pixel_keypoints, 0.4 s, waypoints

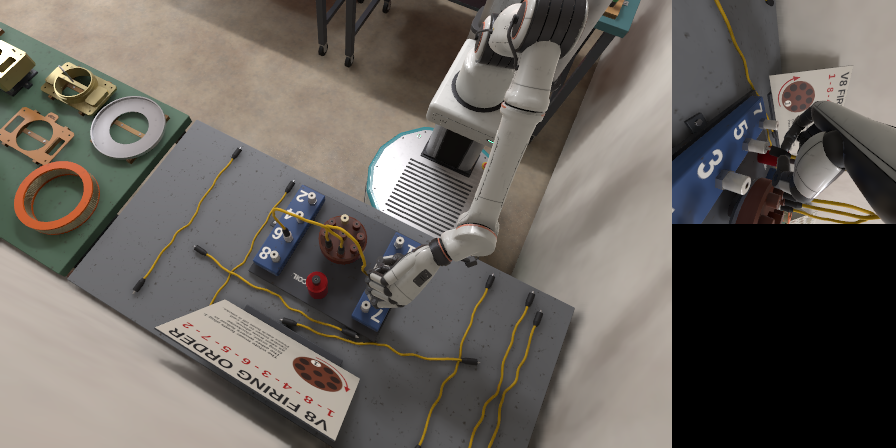R 83 136 1035, -70 -4 72, -40 85 -35, 1, tips 24 50 154, 27 81 156, 9 64 89, -14 61 79, -31 59 72. Base. Camera 1129, -1 -37 -93

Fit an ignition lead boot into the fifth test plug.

R579596518536575497534582499t504515493i502486493m500500500r500500500l501500500 B500500500
